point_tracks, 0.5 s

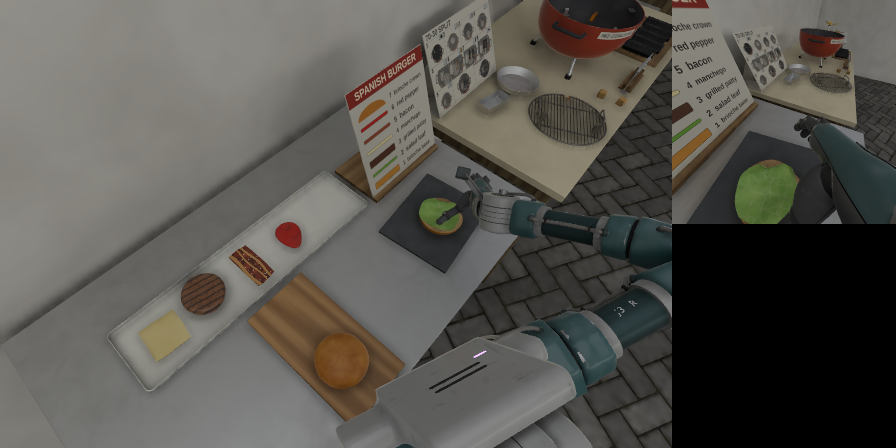R 292 -56 989, -42 22 88, 62 -64 45, 96, tips 15 -36 107, 21 129 107, 4 128 109, -12 127 108, -31 122 87. Base. Camera 878, 4 -56 -83
0: (488.6, 185.9, 0.884)
1: (440.4, 215.1, 0.963)
2: (463.0, 186.5, 1.016)
3: (0.015, -0.036, 0.107)
4: (0.021, 0.129, 0.107)
5: (0.004, 0.128, 0.109)
6: (-0.012, 0.127, 0.108)
7: (-0.031, 0.122, 0.087)
base: (0.000, 0.000, 0.000)

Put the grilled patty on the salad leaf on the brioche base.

0: (470.4, 190.4, 0.862)
1: (420.6, 219.6, 0.935)
2: (440.6, 187.5, 0.991)
3: (0.015, -0.027, 0.114)
4: (0.021, 0.120, 0.115)
5: (0.004, 0.121, 0.115)
6: (-0.013, 0.120, 0.114)
7: (-0.028, 0.116, 0.093)
